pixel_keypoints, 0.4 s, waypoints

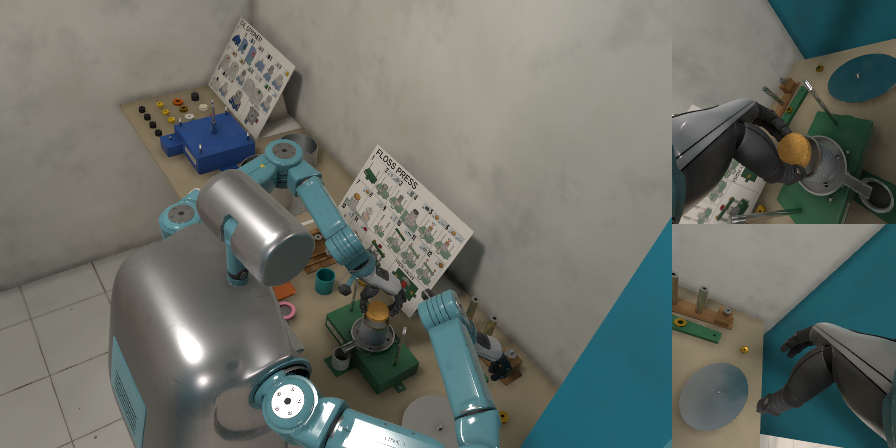R 269 295 1175, -10 74 66, 99 4 10, 80, tips 15 -1 124, 24 94 125, 7 94 125. L 105 204 1417, -10 73 67, -99 -4 -11, 51, tips 15 -10 125, 24 -76 126, 6 -76 125. Base. Camera 1264, 10 -73 -68

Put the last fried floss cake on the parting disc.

R649663500t500500500i500500500m500500500 L548583509530631509553632508t501489499i499506499m500505499 B500501500
